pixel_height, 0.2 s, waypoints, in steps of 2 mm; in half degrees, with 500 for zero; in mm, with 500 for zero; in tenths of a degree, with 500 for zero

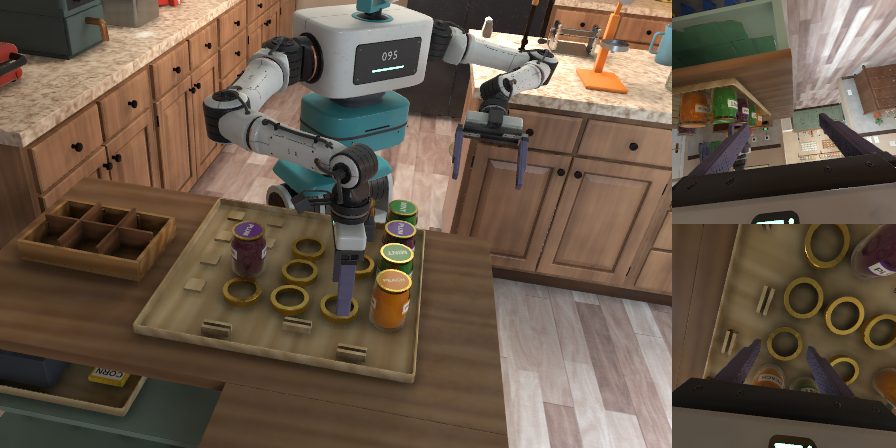R 62 681 825, 0 100 0, -6 0 100, 85. L 382 587 1136, -17 47 -87, 98 0 -19, 128. Base. Camera 1636, 4 54 84, 100 -8 0

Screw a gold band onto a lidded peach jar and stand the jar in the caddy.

R339295473500501500500 L486176524499500500500 B500500500
